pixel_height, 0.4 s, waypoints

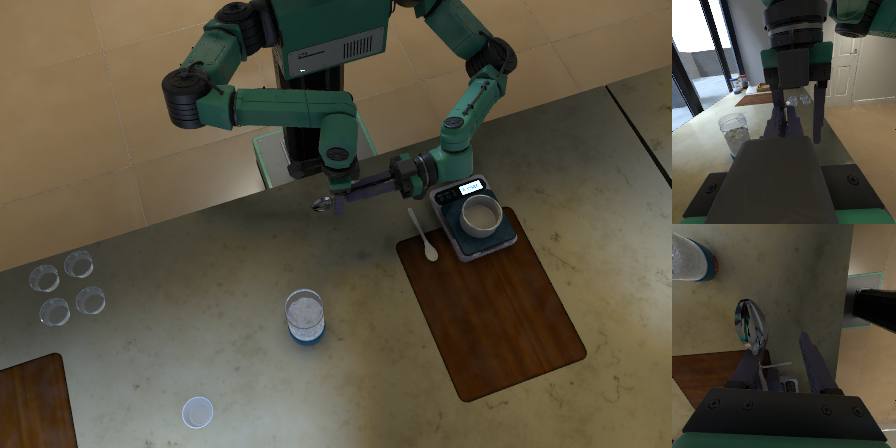R -1 1182 603, -2 100 -1, -14 1 99, 46. L 28 1127 589, -94 0 -33, -33 2 94, 9. Camera 1363, 0 91 42, 100 0 0

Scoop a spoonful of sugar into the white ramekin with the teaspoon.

R336203181500497500502 L349190236498502500492
